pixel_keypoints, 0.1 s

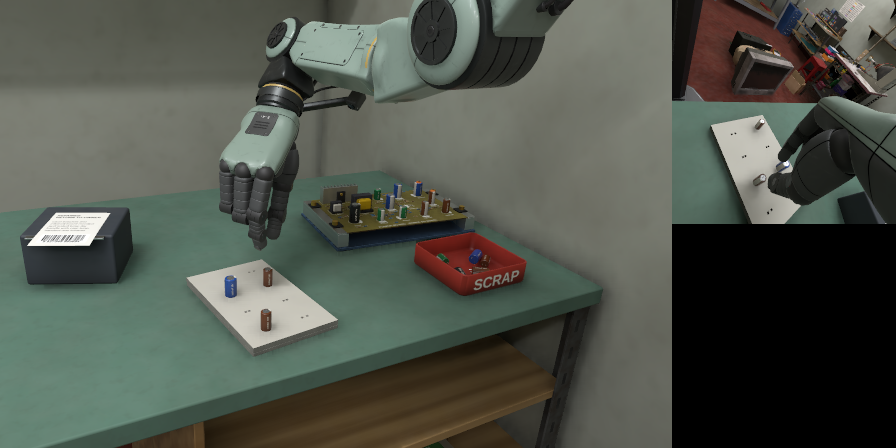R -93 10 765, -6 94 34, -35 30 -89, 8, tips 20 37 149, 21 76 150, 8 52 89, -13 48 80. Camera 1177, 5 -92 -38

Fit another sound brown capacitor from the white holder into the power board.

R432389505434515502426524507t500500500i500500500m500500500r500500499
